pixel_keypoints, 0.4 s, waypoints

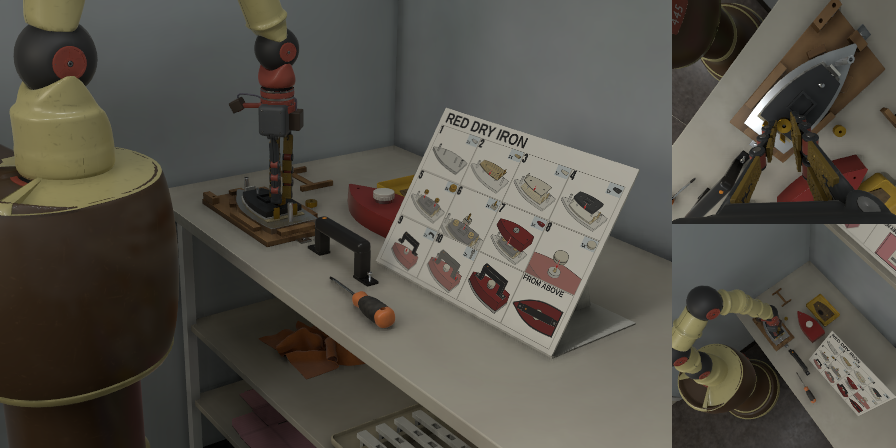R -111 -65 1863, -1 93 37, 21 -36 91, 22. Base. Camera 701, 1 -93 -37

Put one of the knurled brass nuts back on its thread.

R441360500435450507451447494 B500500500
